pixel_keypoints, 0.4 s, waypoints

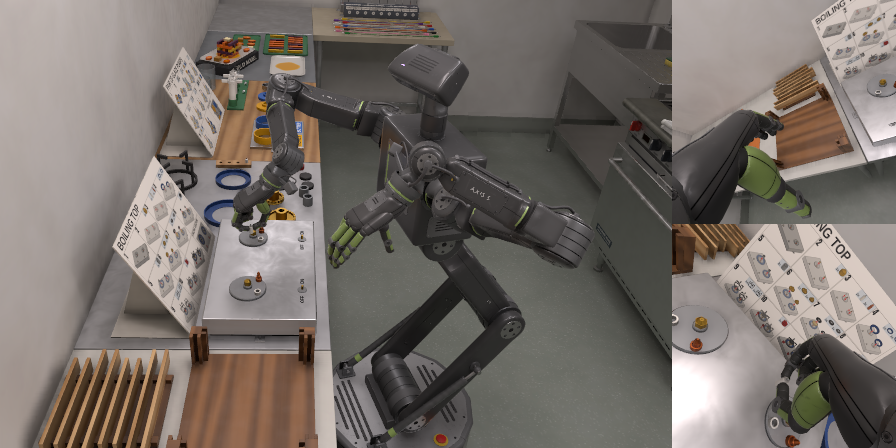R -225 17 1632, -5 82 56, -95 13 -28, 0, tips 18 35 106, 19 55 108, 7 45 63, -10 42 56, -22 42 51. L 50 53 1211, -5 83 55, 95 -12 27, 96, tips 15 12 123, 21 -106 124, 4 -106 125, -13 -107 122, -28 -104 102. Base. Camera 1060, 5 -83 -55

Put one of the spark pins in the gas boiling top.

R417507432422566436414569433t500505498i501496498m500500500r500500500l500500500 L529461500552534500496545500 B500500500
